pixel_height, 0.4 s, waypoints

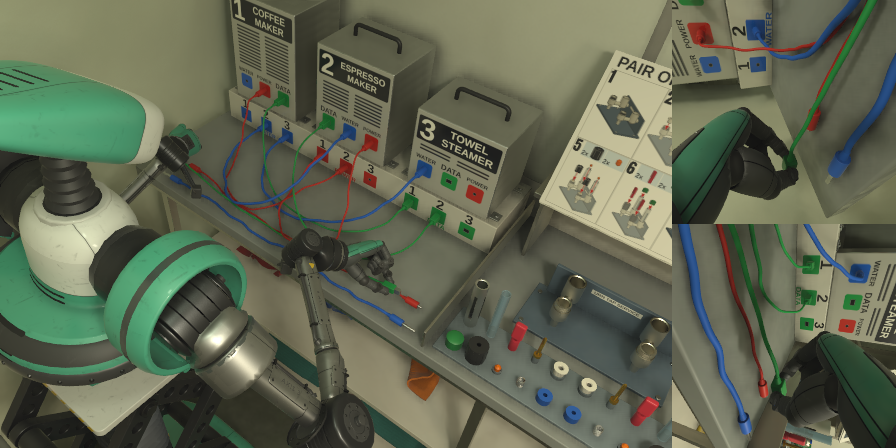R 138 933 761, 68 65 -33, 44 0 90, 3, tips 15 34 123, 16 61 124, 7 45 63, -10 42 56, -22 42 51. L -369 934 1161, -61 63 47, -62 -1 -78, 2, tips 15 -35 125, 16 -60 126, 7 -44 66, -9 -40 59, -21 -40 53. Base. Camera 983, 3 71 71, 100 -4 0

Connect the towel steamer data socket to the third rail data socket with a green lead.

R386282056500500500497t500505498i501494499m500500500r500500500l500500500 L172151056500500500498t501489497i501510497m500499498r499499499l500498498 B500500500
